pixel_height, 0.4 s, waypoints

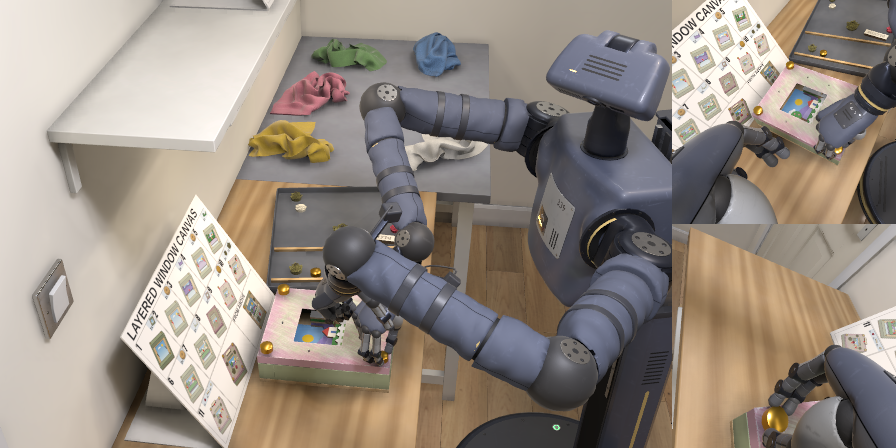R 67 1075 1072, 0 100 -1, -68 -1 -73, 18, tips 16 29 124, 24 62 126, 7 62 126, -10 43 56, -22 42 51. L 33 859 940, 44 90 5, 66 -29 -69, 77, tips 15 -1 124, 24 -92 126, 6 -93 125, -10 -40 66, -21 -39 60. Base. Camera 1165, -1 59 81, 100 2 0

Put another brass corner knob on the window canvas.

R381353089500564500485t500510497i499495498m499494498r500500500l500500500 L365315306500500500501t500501500i500499500m500500500r500500500l501500499 B500500500
